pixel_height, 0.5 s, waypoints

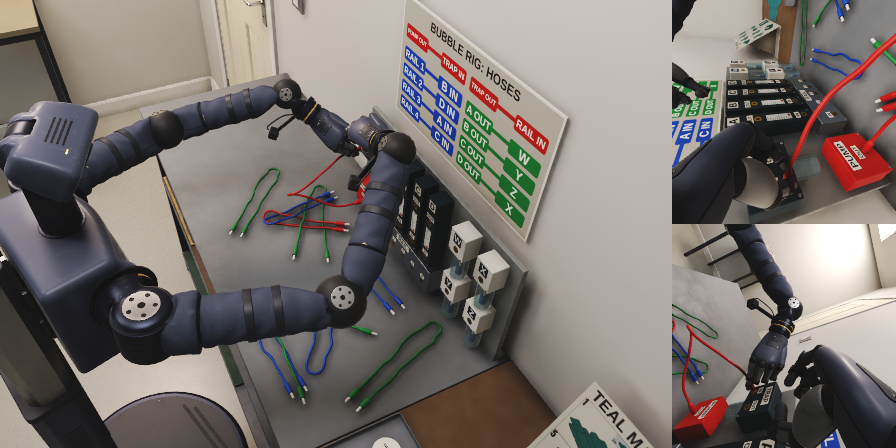R 70 828 1070, 17 80 58, -67 -34 66, 12, tips 18 28 106, 17 66 108, 7 44 74, -10 40 66, -21 39 59. L 45 940 1204, 66 68 31, -43 0 90, 2, tips 16 -35 124, 16 -58 126, 7 -45 63, -10 -43 56, -22 -42 51. Base. Camera 1157, 0 71 71, 100 0 0

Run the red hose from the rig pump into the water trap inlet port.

R365147328500500500499t500500500i500500500m500500500r500500500l499500500 L350148223500500500510t500506500i499493499m500501505r500503505l500501504 B500500500
